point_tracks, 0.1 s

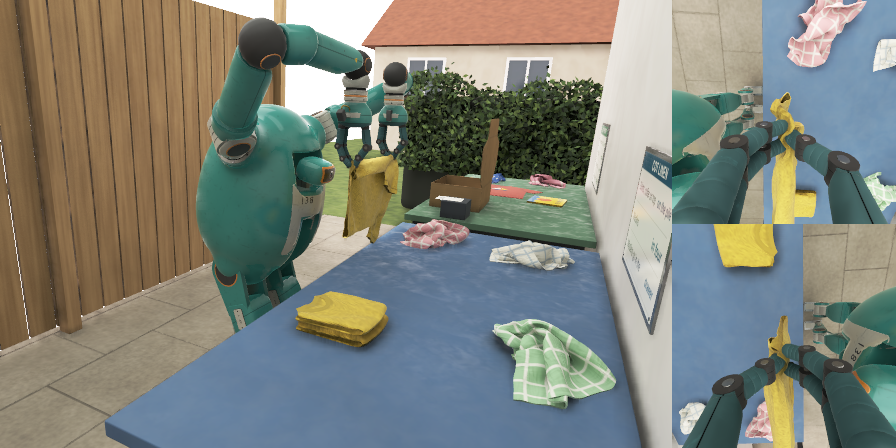R 44 -161 1173, -3 97 26, -89 -14 42, 0, tips 0 -7 146, 12 6 147, -12 6 147. L 170 -217 1412, -3 97 26, 89 14 -43, 0, tips 0 9 146, 12 -3 148, -12 -4 146. Base. Camera 1290, 4 -97 -26
0: (354.0, 112.4, 1.142)
1: (355.5, 160.7, 1.169)
2: (348.4, 160.0, 1.177)
3: (0.000, -0.007, 0.146)
4: (0.012, 0.006, 0.147)
5: (-0.012, 0.006, 0.147)
10: (392.2, 113.3, 1.381)
11: (393.0, 153.3, 1.408)
12: (386.9, 152.8, 1.417)
13: (0.000, 0.009, 0.146)
14: (0.012, -0.003, 0.148)
15: (-0.012, -0.004, 0.146)
base: (0.000, 0.000, 0.000)

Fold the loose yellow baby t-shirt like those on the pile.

0: (344.9, 115.2, 1.154)
1: (346.5, 162.9, 1.181)
2: (339.4, 162.1, 1.190)
3: (0.000, 0.019, 0.131)
4: (0.012, -0.014, 0.136)
5: (-0.012, -0.014, 0.136)
10: (384.4, 115.2, 1.393)
11: (385.2, 154.9, 1.420)
12: (379.2, 154.4, 1.429)
13: (0.000, -0.016, 0.132)
14: (0.012, 0.018, 0.136)
15: (-0.012, 0.015, 0.136)
